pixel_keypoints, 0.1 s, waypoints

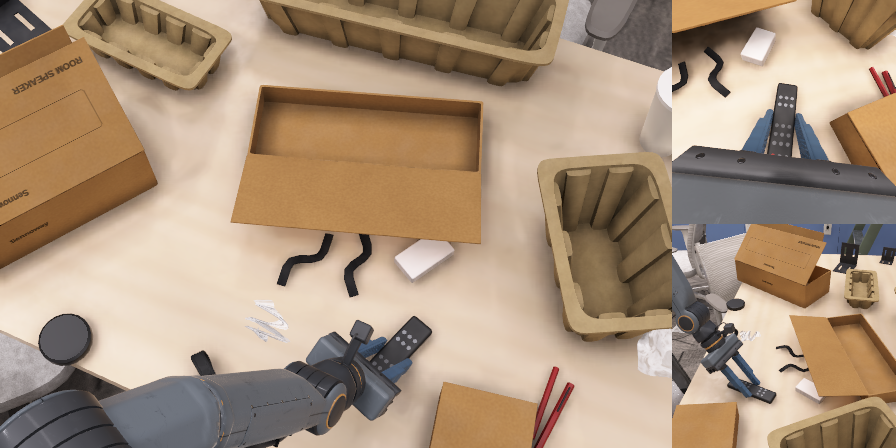R 86 206 1316, 44 -5 90, 73 60 -32, 41. Camera 1287, -2 -46 -89

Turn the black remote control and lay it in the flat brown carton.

R522716493541676492566708494
